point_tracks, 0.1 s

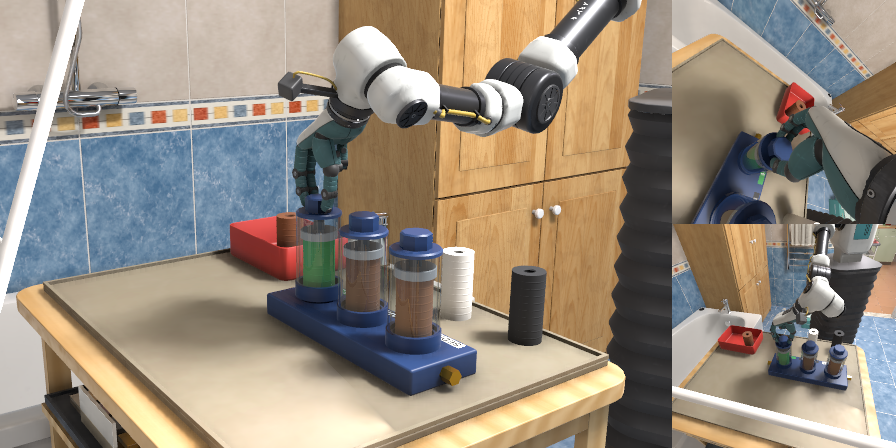R -24 -35 1135, 0 97 26, -49 -22 84, 32, tips 16 23 124, 24 70 125, 6 70 125, -10 43 57, -21 41 52. Base. Camera 1244, 0 -97 -25
0: (317.6, 113.2, 1.104)
1: (326.6, 201.7, 1.113)
2: (309.4, 194.4, 1.156)
3: (0.016, 0.023, 0.124)
4: (0.024, 0.070, 0.125)
5: (0.006, 0.070, 0.125)
6: (-0.010, 0.043, 0.057)
7: (-0.021, 0.041, 0.052)
base: (0.000, 0.000, 0.000)

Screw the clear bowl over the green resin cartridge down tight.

0: (317.7, 113.2, 1.104)
1: (324.1, 200.5, 1.120)
2: (311.9, 195.5, 1.150)
3: (0.017, 0.036, 0.122)
4: (0.023, 0.063, 0.125)
5: (0.006, 0.063, 0.123)
6: (-0.010, 0.043, 0.056)
7: (-0.021, 0.041, 0.051)
